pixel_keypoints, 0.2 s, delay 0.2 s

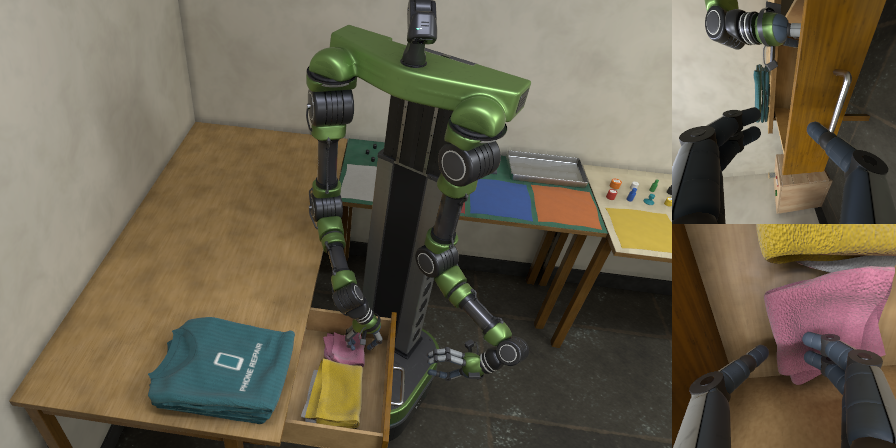R 86 403 1772, -9 75 66, -99 -14 2, 38, tips 0 -26 146, 12 29 147, -12 29 146. L 288 421 1590, -99 3 15, 13 76 63, 51, tips 0 34 145, 12 -33 147, -12 -33 146. Base. Camera 2113, 5 -76 -65

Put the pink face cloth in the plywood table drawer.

R529631483531668484516664483t500500500i500497500m500496500 Lt500500500i500499500m500500500 B500500500
